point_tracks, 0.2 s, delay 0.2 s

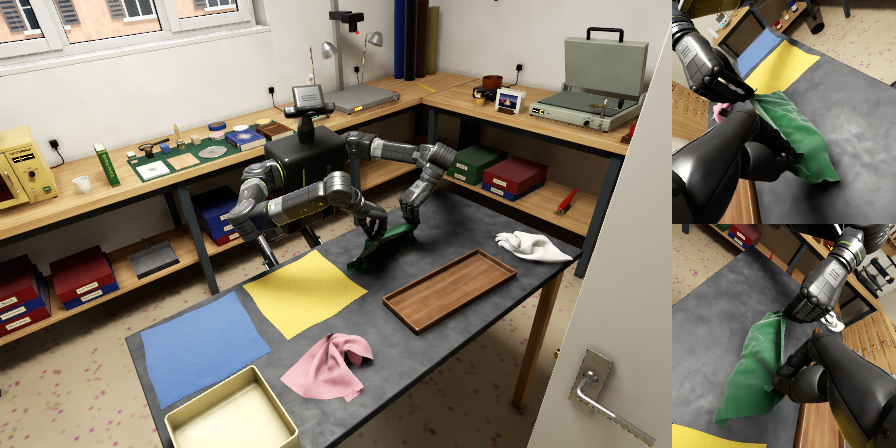R 105 31 1205, 7 84 54, 87 -32 38, 0, tips 14 44 124, 21 47 125, 5 53 127, -13 47 122, -28 49 109. L 243 -16 1305, 8 84 54, 87 -32 37, 0, tips 14 -41 124, 21 -51 126, 2 -48 125, -13 -47 122, -28 -49 109. Base. Camera 823, -8 -84 -54
0: (368.7, 198.6, 1.140)
1: (366.9, 234.3, 1.201)
2: (372.5, 232.2, 1.209)
3: (0.014, 0.044, 0.124)
4: (0.021, 0.047, 0.125)
5: (0.005, 0.053, 0.127)
6: (-0.013, 0.047, 0.122)
7: (-0.028, 0.049, 0.109)
10: (410.3, 185.3, 1.240)
11: (411.9, 217.0, 1.308)
12: (407.0, 218.9, 1.301)
13: (0.014, -0.041, 0.124)
14: (0.021, -0.051, 0.126)
15: (0.002, -0.048, 0.125)
16: (-0.013, -0.047, 0.122)
17: (-0.028, -0.049, 0.109)
base: (0.000, 0.000, 0.000)

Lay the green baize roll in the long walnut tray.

0: (374.1, 207.7, 1.134)
1: (372.1, 243.2, 1.195)
2: (377.6, 241.0, 1.202)
3: (0.019, 0.077, 0.105)
4: (0.018, 0.029, 0.115)
5: (0.005, 0.041, 0.120)
7: (-0.028, 0.050, 0.109)
10: (413.9, 190.7, 1.235)
11: (415.3, 222.3, 1.304)
12: (410.4, 224.3, 1.296)
13: (0.020, -0.076, 0.106)
14: (0.019, -0.029, 0.115)
15: (0.005, -0.038, 0.120)
16: (-0.013, -0.048, 0.122)
17: (-0.027, -0.049, 0.109)
